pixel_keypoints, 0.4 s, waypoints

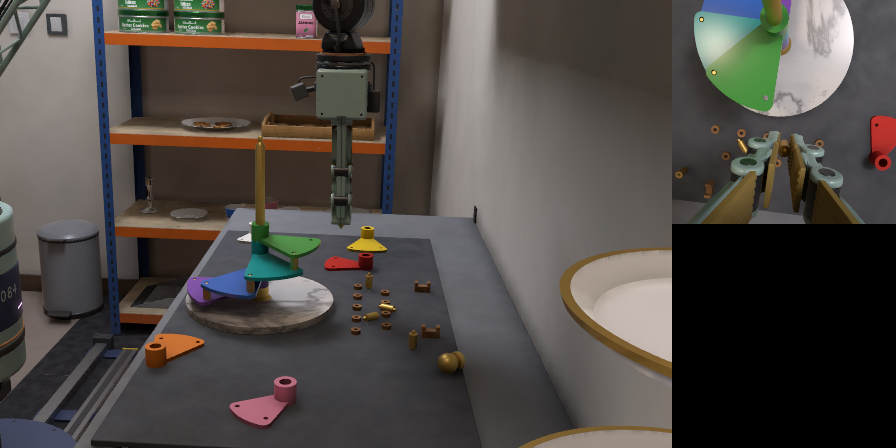R 9 -25 1278, -1 96 28, 5 -28 96, 11. Base. Camera 1293, 3 -96 -28

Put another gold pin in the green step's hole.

R477358474475467478476462470 B500500500
